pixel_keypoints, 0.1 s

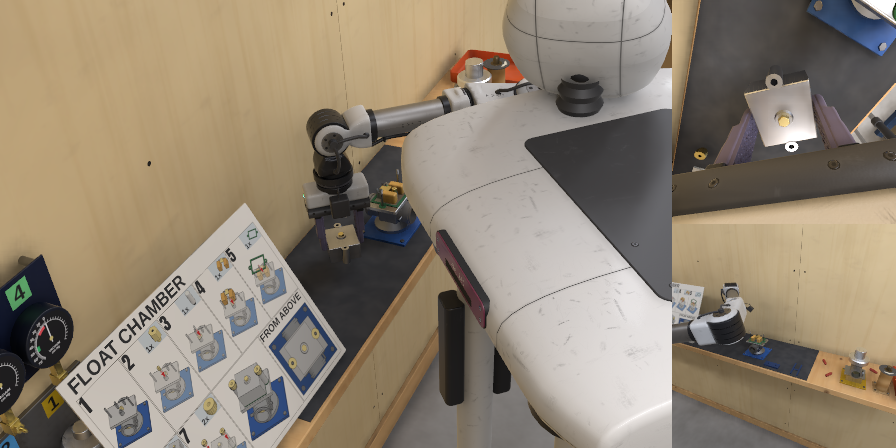R 10 27 1585, 10 81 58, 98 -20 10, 57. Base. Camera 1004, -10 -81 -58

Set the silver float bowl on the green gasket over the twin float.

R503397489490484493528478486 B500500500
